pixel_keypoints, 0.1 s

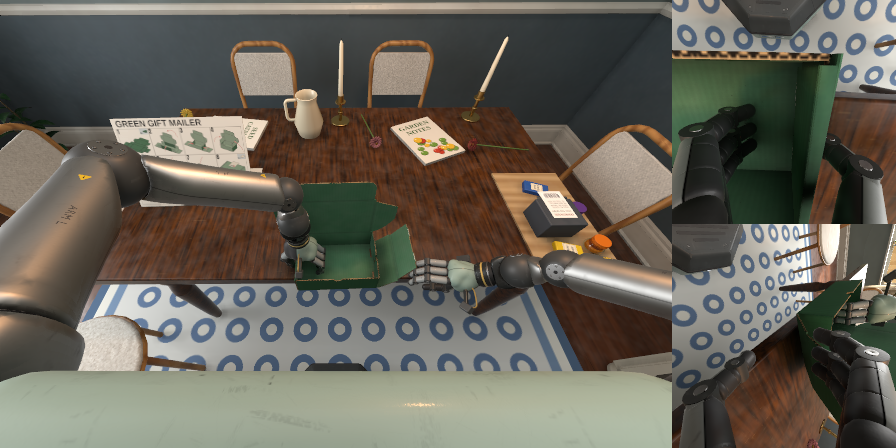R 239 160 716, -75 23 62, -63 -54 -56, 65, tips 0 -43 145, 23 41 146, 0 40 146, -23 40 146. L -95 126 791, 3 57 82, -100 -1 4, 61, tips 0 39 145, 23 -40 146, 0 -39 146, -23 -39 147. Base. Head 0 55. Camera 1499, 0 -57 -82

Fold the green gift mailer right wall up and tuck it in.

R617544510581570504566552491t500500500i500500500m500501500r500500500 L465534512455561509484562512t500500500i500493501m500496501r500494501 B500500500 E500500
